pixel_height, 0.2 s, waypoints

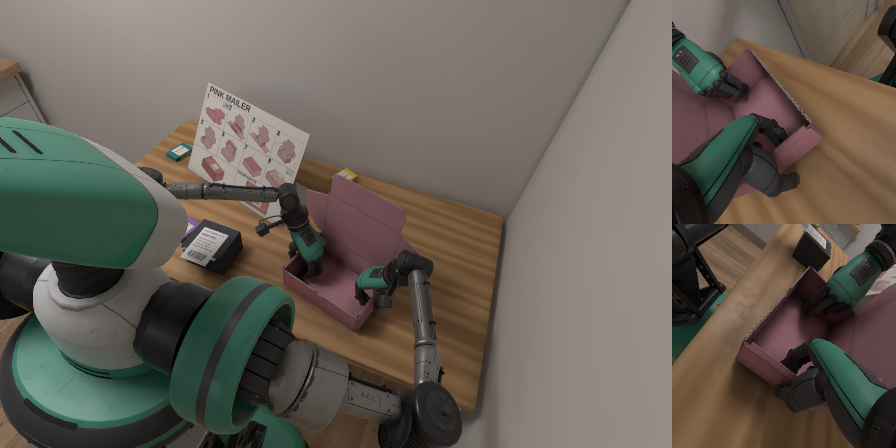R 147 906 541, 14 99 -9, -83 17 52, 6, tips 15 34 123, 23 55 123, 5 54 121, -10 46 59, -22 43 52. L -42 905 657, -18 97 15, -74 -23 63, 48, tips 15 -15 124, 23 -78 125, 7 -77 126, -10 -40 64, -22 -39 57. Base. Camera 937, 5 74 67, 100 -6 0

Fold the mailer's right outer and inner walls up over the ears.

R369304031499502500495t503525489i499495497m500497499r500498499l500500500 L301259056501489501504t500502500i500498500m500497500r500501506l501500502 B500500500
